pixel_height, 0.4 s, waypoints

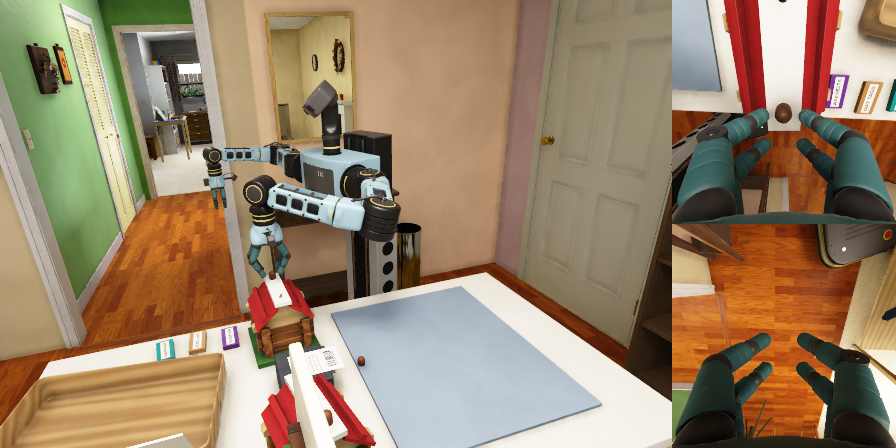R -544 514 1670, 0 100 0, 33 0 -94, 26, tips 18 -21 131, 19 21 131, -19 22 131, -19 -21 131. L -204 482 952, 0 100 0, -95 0 -32, 30, tips 18 23 131, 19 -23 131, -19 -23 131, -19 23 131. Base. Camera 674, -2 36 93, 100 5 0

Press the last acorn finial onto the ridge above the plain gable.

R219203159500500500500t500501500i500500500m500499500r500500500 L289265216500520500501t500500500i500500500m500500500r500500500 B500500500
